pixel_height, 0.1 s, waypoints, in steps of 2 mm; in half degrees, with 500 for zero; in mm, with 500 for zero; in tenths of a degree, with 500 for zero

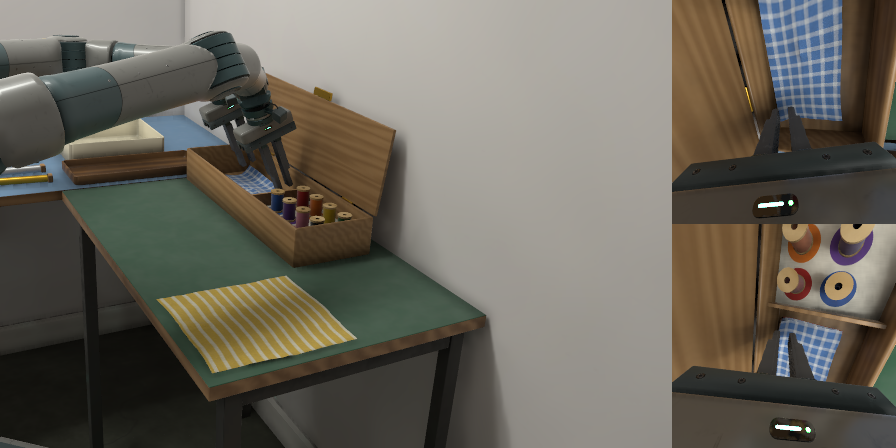R -79 562 1642, 32 93 20, -79 37 -48, 16. L -181 562 1806, 32 93 19, -79 37 -48, 16. Base. Camera 1382, 3 37 93, 100 -8 0

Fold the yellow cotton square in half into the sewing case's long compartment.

R281179413500500500500 L245155413500500500500 B500500500
